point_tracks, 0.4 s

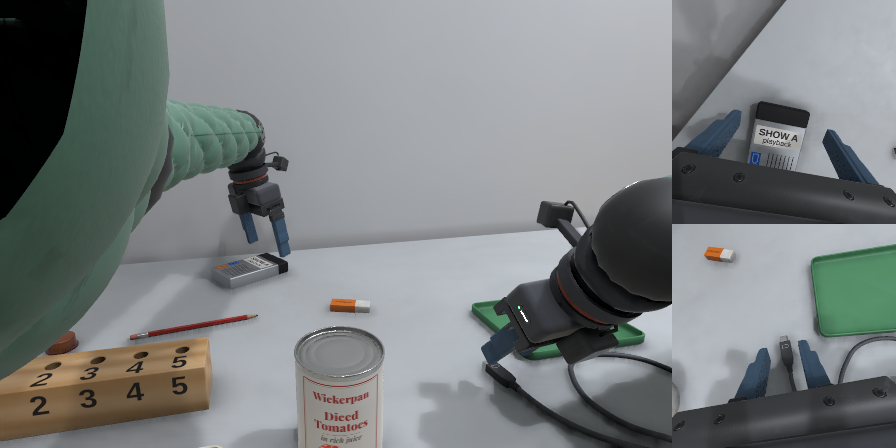R 193 136 459, -20 60 77, 94 -10 33, 36. L -133 36 799, 17 91 39, 67 19 -72, 103. Camera 1101, -1 -96 -26
0: (581.1, 295.5, 0.366)
1: (488.6, 351.4, 0.449)
2: (529.1, 341.2, 0.468)
10: (250.8, 183.0, 0.752)
11: (284.6, 249.1, 0.754)
12: (249.8, 235.1, 0.843)

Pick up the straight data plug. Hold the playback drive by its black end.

0: (580.1, 327.6, 0.370)
1: (486.4, 372.2, 0.456)
2: (526.8, 361.7, 0.474)
10: (256.5, 201.1, 0.768)
11: (289.1, 265.8, 0.771)
12: (254.7, 250.4, 0.858)
